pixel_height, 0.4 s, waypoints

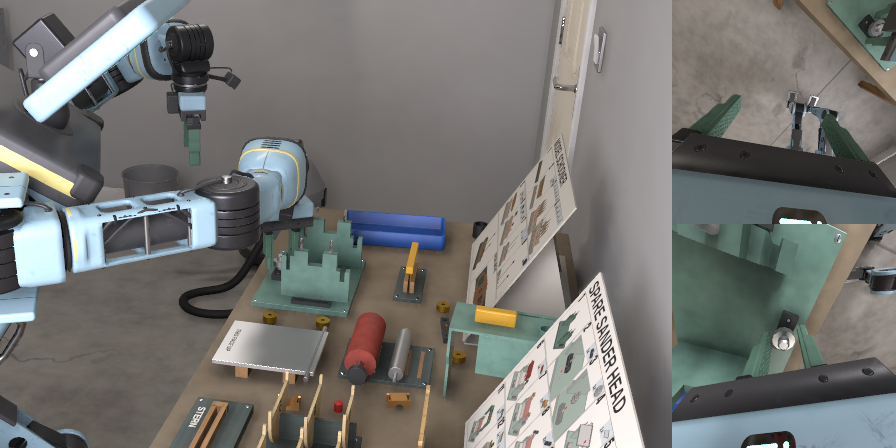R -74 713 1540, 0 100 0, -93 1 -37, 35. L -258 540 1666, 0 100 0, 23 0 -97, 110. Base. Camera 752, 2 38 92, 100 -4 0

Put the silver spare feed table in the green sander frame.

R279243078500499500500 L191149211 B500500500
